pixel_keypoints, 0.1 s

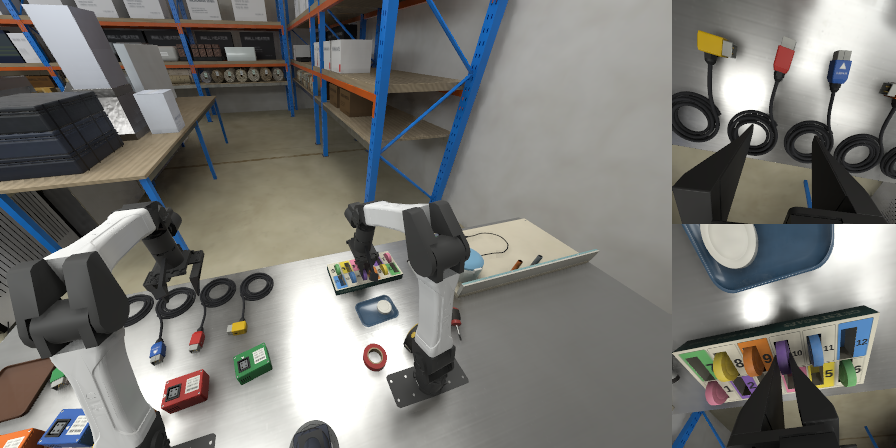R 98 168 778, -2 70 71, -96 18 -21, 14. L -432 201 630, 1 81 59, -96 18 -23, 75. Camera 658, 0 -79 -62

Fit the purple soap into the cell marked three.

R531533487531565485524567488 L327561500
